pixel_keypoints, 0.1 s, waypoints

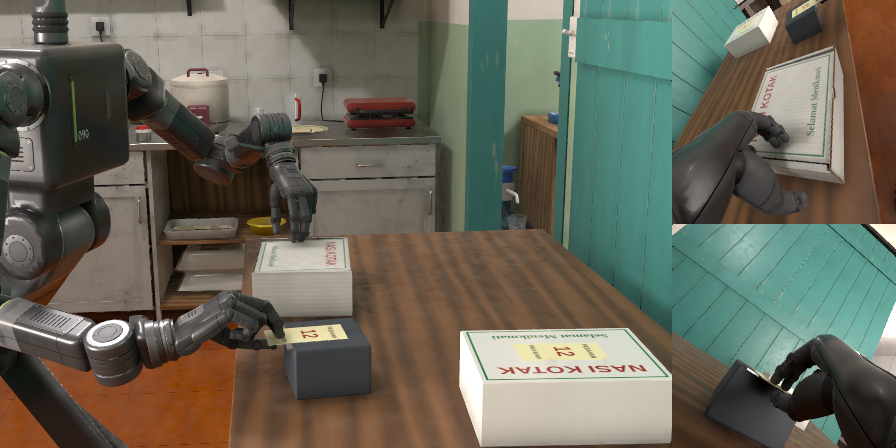R -93 161 1303, 88 41 26, 45 -89 -12, 4, tips 15 36 124, 25 55 126, 6 57 125, -10 40 66, -21 39 60. L -98 16 1813, -4 98 18, -55 -17 82, 65, tips 15 -7 124, 24 -86 125, 6 -87 126, -10 -40 66, -21 -39 60. Base. Camera 543, -1 -97 -24

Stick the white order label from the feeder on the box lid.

R359619499432674500438657500t500505500i499500499m500495500r500500499l500500500 L454426501439507503462521500t500500500i500500500m501500501r500500500l500500499 B500500500
